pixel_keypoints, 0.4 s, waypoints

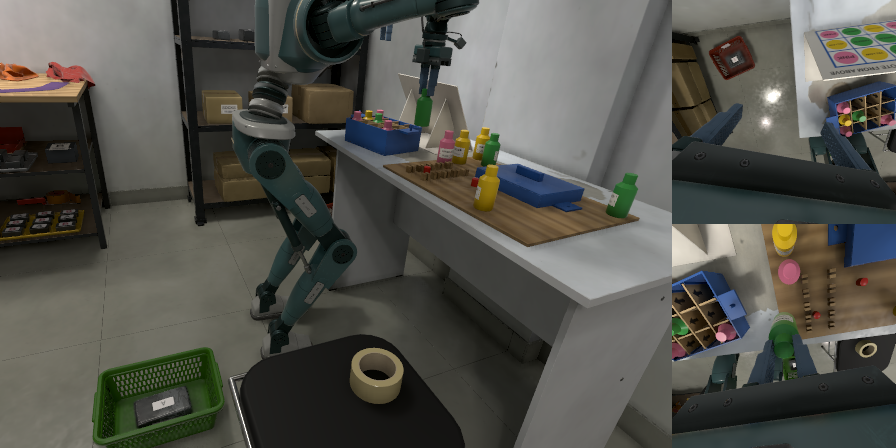R 265 -389 1188, -7 90 42, 50 40 -77, 25. L 200 -756 1645, -6 90 43, 9 43 -90, 110. Base. Camera 1119, 7 -90 -43

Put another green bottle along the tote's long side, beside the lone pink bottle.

R562229593552289582561291597 L551171500
